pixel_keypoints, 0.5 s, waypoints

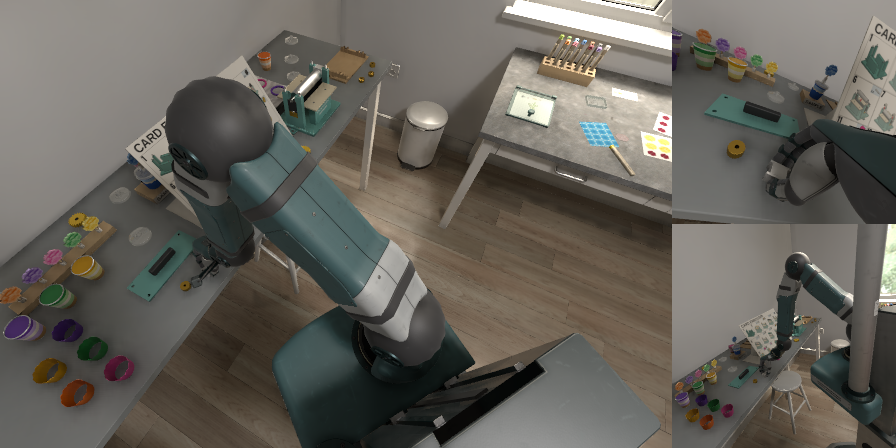R -329 112 812, -21 64 73, -66 -65 38, 22, tips 15 28 124, 24 65 125, 6 65 125. Base. Head -28 58. Camera 1618, 0 -53 -85

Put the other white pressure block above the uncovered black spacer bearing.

R392525531375572501373555502t500500500i500500500m500500500
